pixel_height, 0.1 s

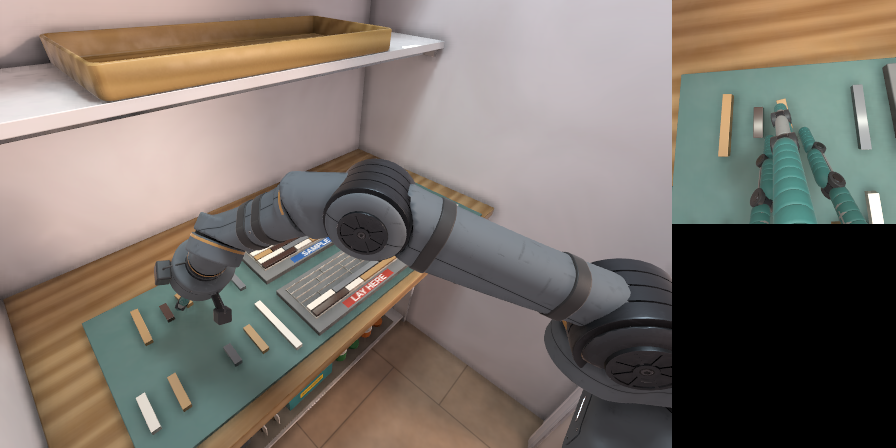R -293 555 468, -47 81 35, 19 -29 94, 38. Camera 612, 2 61 79, 100 -4 0

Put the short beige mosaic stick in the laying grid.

R184293049500499500500
